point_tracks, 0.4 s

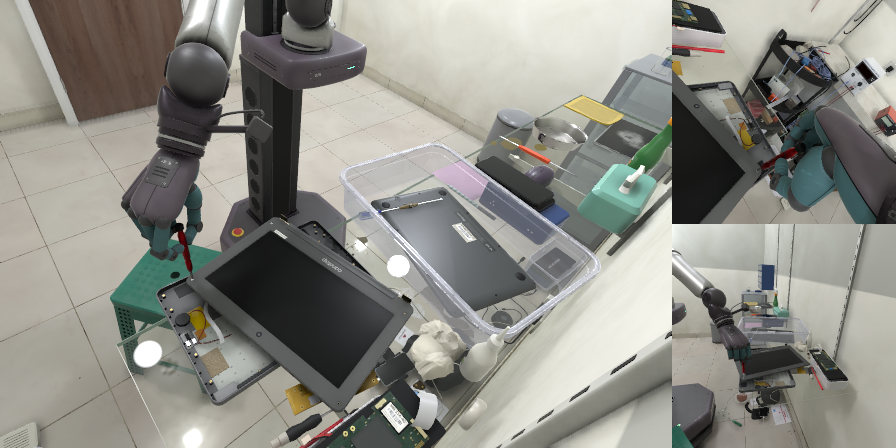R -219 37 517, -10 76 64, -31 59 -74, 1, tips 19 34 106, 19 55 108, 7 45 63, -11 44 56, -22 42 51. Camera 503, 12 -71 -70
0: (162.9, 177.8, 0.440)
1: (184.9, 244.2, 0.525)
2: (175.7, 253.6, 0.510)
3: (0.019, 0.034, 0.106)
4: (0.019, 0.055, 0.108)
5: (0.007, 0.045, 0.063)
6: (-0.011, 0.044, 0.056)
7: (-0.022, 0.042, 0.051)

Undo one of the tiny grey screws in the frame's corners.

0: (159.7, 179.7, 0.439)
1: (182.2, 245.4, 0.525)
2: (177.7, 255.4, 0.509)
3: (0.019, 0.039, 0.105)
4: (0.020, 0.050, 0.105)
